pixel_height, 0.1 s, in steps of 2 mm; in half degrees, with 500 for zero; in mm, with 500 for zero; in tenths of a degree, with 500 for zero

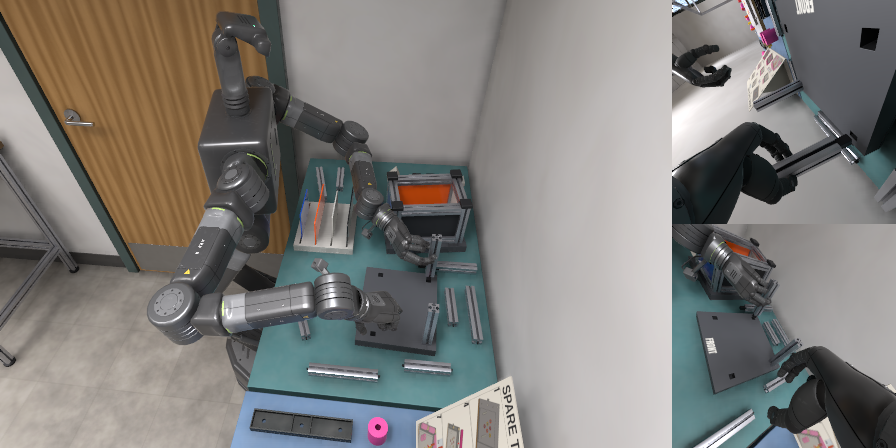R 63 852 537, 0 100 0, 88 0 47, 43, tips 15 18 125, 24 76 126, 6 76 126, -10 40 66, -21 39 59. L 233 908 792, 95 26 -16, 17 0 99, 20, tips 16 -28 124, 24 -63 126, 7 -63 125, -10 -43 56, -22 -42 51. Base. Camera 1904, -2 70 71, 100 3 0

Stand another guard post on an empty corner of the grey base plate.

R374324526500500500501t500500500i500500500m500500500r500500500l500500500 L430253497500501500486t501481495i498511497m499509497r500500500l500500500 B500500500
